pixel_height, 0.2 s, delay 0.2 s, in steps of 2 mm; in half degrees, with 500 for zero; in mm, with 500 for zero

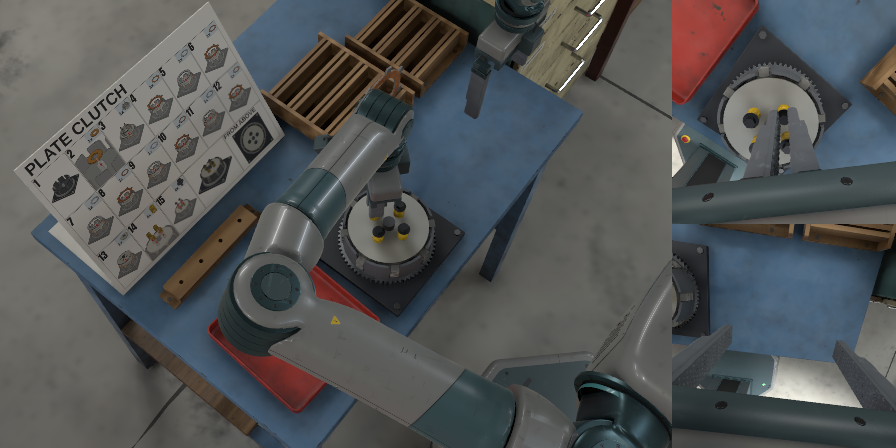R 271 1161 836, 0 100 0, 63 0 77, 128. L 69 1251 652, 0 100 0, -16 0 99, 11. Camera 2140, 0 90 44, 100 0 0

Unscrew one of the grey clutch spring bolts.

R496082489500500500500 L374204444500443500497
